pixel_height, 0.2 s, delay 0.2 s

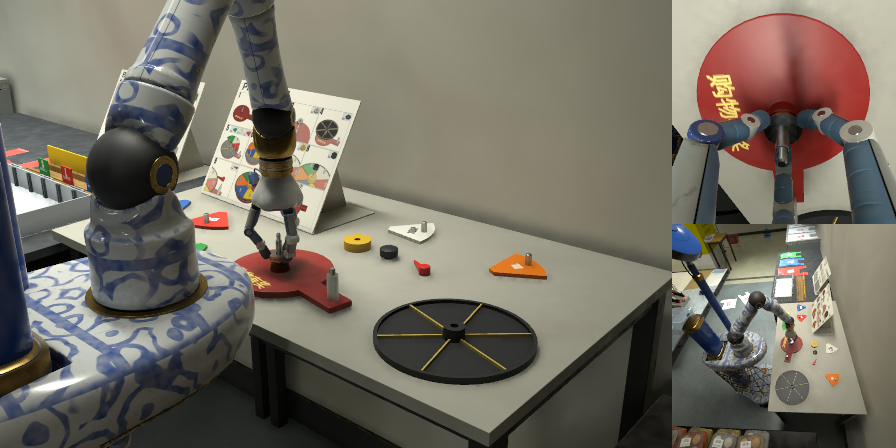R -114 525 1276, 0 100 -1, 100 0 4, 31, tips 0 -24 146, 20 11 147, -21 11 146. Base. Camera 576, -1 35 94, 100 2 0

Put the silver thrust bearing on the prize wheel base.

R279255041500500500485t500510496i490492495m508494496 B500500500
